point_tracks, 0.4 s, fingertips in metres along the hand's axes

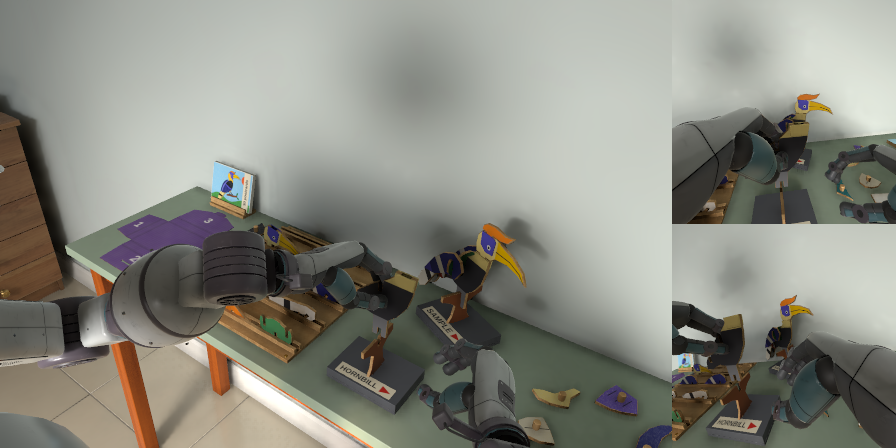R 156 234 806, -45 20 87, 63 -62 46, 36, tips 22 30 153, 34 86 154, 9 87 154. L 64 132 826, 58 71 40, -44 69 -57, 0, tips 25 -71 144, 34 -90 155, 9 -89 156. Base. Camera 697, 1 -86 -51
0: (492.8, 381.7, 0.701)
1: (427.0, 390.6, 0.793)
2: (446.8, 362.9, 0.818)
3 thumb: (0.022, 0.030, 0.153)
4 index: (0.034, 0.086, 0.154)
5 middle: (0.009, 0.087, 0.154)
10: (330.8, 254.7, 0.777)
11: (373.1, 312.3, 0.820)
12: (378.3, 302.3, 0.831)
13 thumb: (0.025, -0.071, 0.144)
14 index: (0.034, -0.090, 0.155)
15 middle: (0.009, -0.089, 0.156)
base: (0.000, 0.000, 0.000)

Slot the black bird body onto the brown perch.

0: (492.7, 381.6, 0.701)
1: (426.9, 390.6, 0.793)
2: (446.8, 362.8, 0.818)
3 thumb: (0.022, 0.030, 0.154)
10: (328.5, 257.5, 0.783)
11: (371.1, 314.8, 0.824)
12: (376.3, 304.8, 0.835)
13 thumb: (0.026, -0.081, 0.137)
14 index: (0.033, -0.085, 0.154)
15 middle: (0.009, -0.085, 0.154)
